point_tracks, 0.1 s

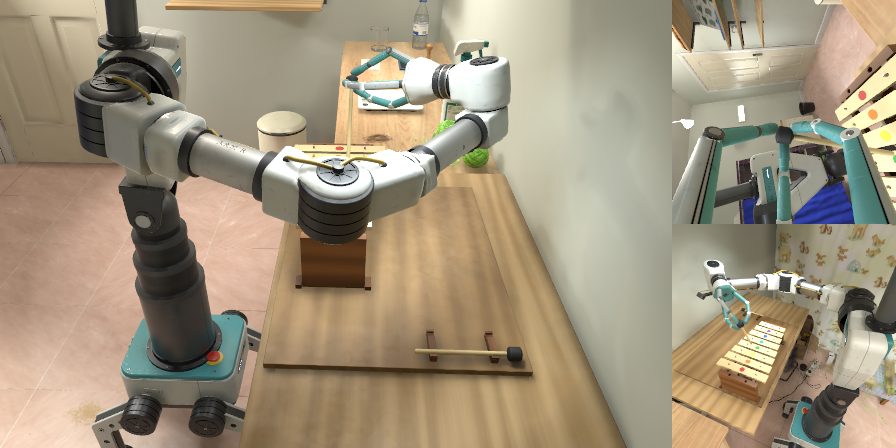R 36 -290 1079, -74 -18 65, -25 97 -2, 21, tips 0 -15 199, 15 9 199, -15 9 199. Base. Camera 699, 0 -82 -57
0: (401.2, 80.5, 1.001)
1: (355.3, 70.5, 1.080)
2: (350.2, 90.0, 1.079)
3: (0.000, -0.015, 0.199)
4: (0.015, 0.009, 0.199)
5: (-0.015, 0.009, 0.199)
base: (0.000, 0.000, 0.000)

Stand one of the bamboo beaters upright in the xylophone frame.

0: (382.3, 79.5, 1.066)
1: (335.8, 63.7, 1.125)
2: (333.2, 76.2, 1.131)
3: (0.000, -0.006, 0.196)
4: (0.002, 0.002, 0.194)
5: (-0.002, 0.001, 0.194)
